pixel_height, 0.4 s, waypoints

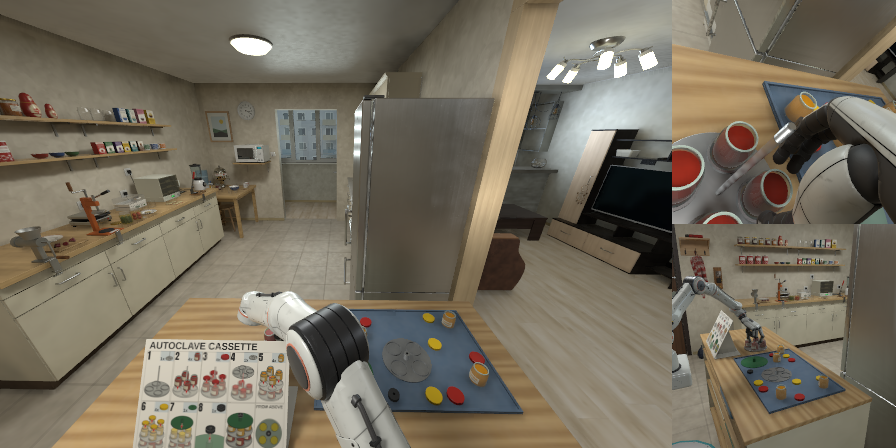R -164 736 640, 0 100 0, 70 0 72, 59, tips 21 26 177, 34 106 178, 9 106 178, -14 57 91, -30 56 82. Base. Camera 819, 0 37 93, 100 0 0

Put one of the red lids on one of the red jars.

R303326129500501500501t500500500i500500500m500500500r500500501l500500502 B500500500
